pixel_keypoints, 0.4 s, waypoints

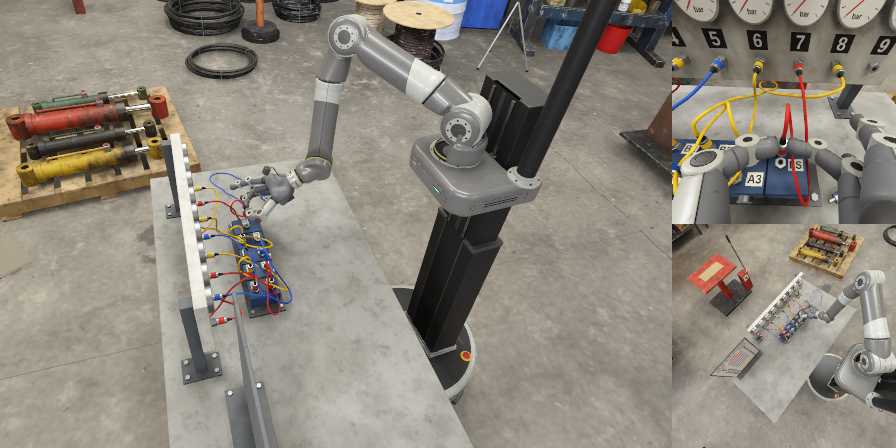R -293 -47 1487, -86 51 11, -31 -67 68, 8, tips 0 -18 158, 30 94 176, 0 13 161, -30 94 176. Base. Camera 1989, 8 -72 -69

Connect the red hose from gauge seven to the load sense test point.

R440450501410482504408477500t500510494i500496502m500486492r500494503 B500500500
